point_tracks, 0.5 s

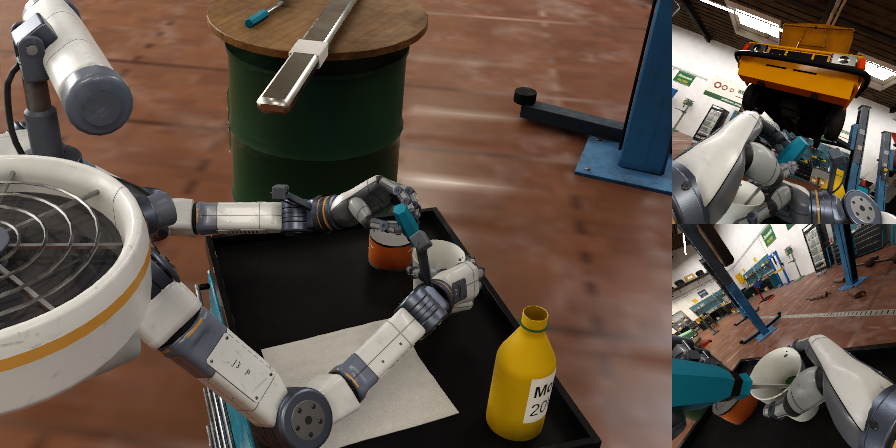R 174 74 1421, -25 -14 96, 96 -14 23, 79, tips 15 1 125, 21 95 126, 4 95 126, -13 92 122, -27 93 108. L 107 -9 1327, 62 47 -63, -61 79 0, 18, tips 16 -28 124, 21 -62 126, 4 -60 125, -13 -55 121, -28 -57 109. Camera 1829, 3 -84 -54
0: (465.0, 280.6, 1.306)
1: (409.6, 270.6, 1.409)
2: (464.0, 262.0, 1.432)
3: (0.015, 0.001, 0.125)
4: (0.021, 0.095, 0.126)
5: (0.004, 0.095, 0.126)
6: (-0.013, 0.092, 0.122)
7: (-0.027, 0.093, 0.108)
10: (354.7, 184.3, 1.403)
11: (395.0, 227.0, 1.327)
12: (409.7, 207.9, 1.327)
13: (0.016, -0.028, 0.124)
14: (0.021, -0.062, 0.126)
15: (0.004, -0.060, 0.125)
16: (-0.013, -0.055, 0.121)
17: (-0.028, -0.057, 0.109)

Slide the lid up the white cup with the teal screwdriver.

0: (465.1, 280.8, 1.305)
1: (413.8, 270.1, 1.411)
2: (460.1, 262.7, 1.430)
3: (0.015, 0.014, 0.126)
4: (0.021, 0.085, 0.127)
5: (0.004, 0.093, 0.125)
6: (-0.012, 0.092, 0.122)
10: (351.8, 183.1, 1.395)
11: (393.1, 224.4, 1.320)
12: (402.0, 212.3, 1.318)
13: (0.019, -0.065, 0.108)
14: (0.020, -0.033, 0.112)
15: (0.004, -0.053, 0.123)
16: (-0.013, -0.052, 0.120)
